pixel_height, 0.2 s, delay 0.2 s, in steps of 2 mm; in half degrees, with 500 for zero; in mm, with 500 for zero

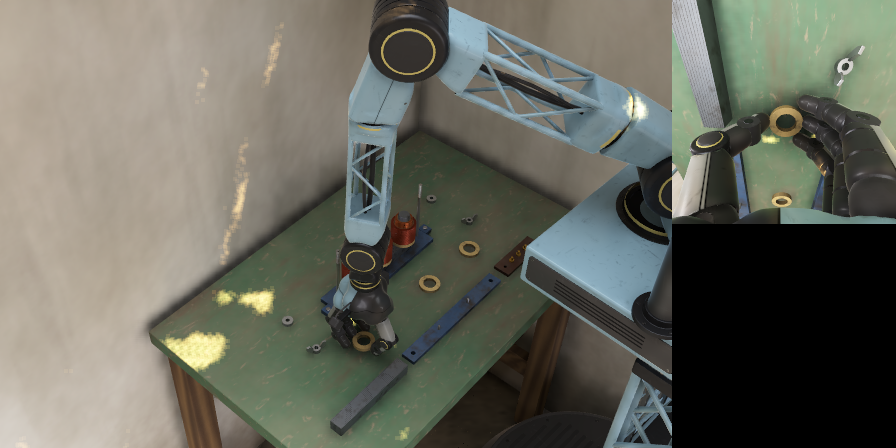R 48 1442 1132, 1 100 0, -74 1 68, 42, tips 0 -31 175, 30 26 177, 0 35 179, -30 25 177. Camera 2269, -1 70 71, 100 1 0

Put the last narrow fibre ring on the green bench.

R364338412500500501485t500503500i500501500m500497499r500501500
